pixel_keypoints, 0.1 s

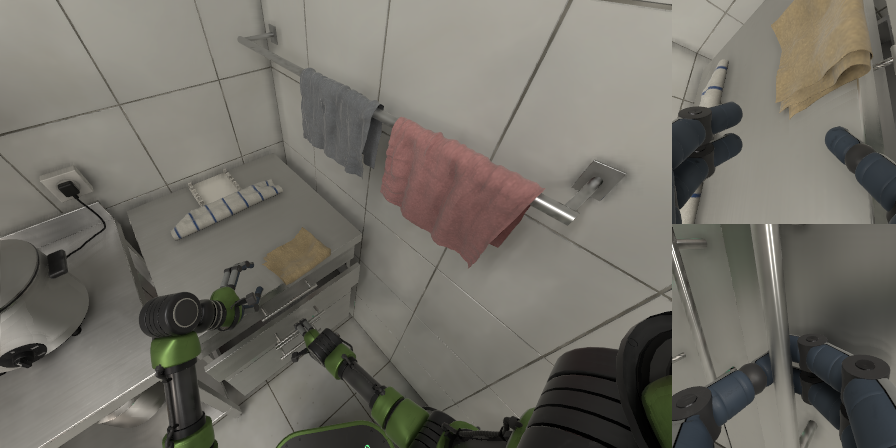R -124 355 952, -53 -18 83, -30 -87 -38, 0, tips 0 -5 143, 12 -1 144, -12 -1 144. L -217 144 709, 22 -36 90, 37 89 26, 54, tips 0 36 145, 12 -35 147, -12 -35 147. Base. Head -8 48. Camera 973, 0 -67 -75

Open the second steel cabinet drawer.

R482682492467659495464648491t500520487i500485491m500485491 L389626499421597498410565501t500500500i500500500m500500500 B500500500 E499500
